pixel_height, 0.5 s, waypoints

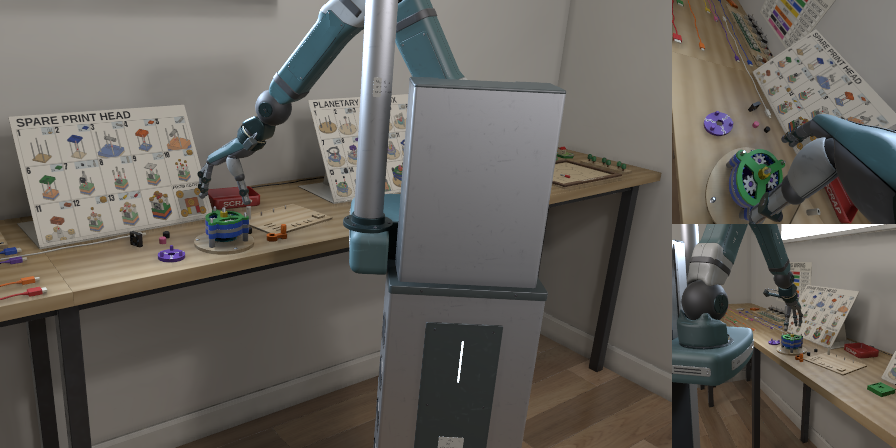R -231 442 1433, 0 100 0, -92 0 39, 96, tips 15 -10 124, 23 100 126, 7 104 125. Base. Camera 558, 1 33 94, 100 -4 0

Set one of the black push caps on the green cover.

R227198106500502500500t500500500i500502500m500500500 B500500500
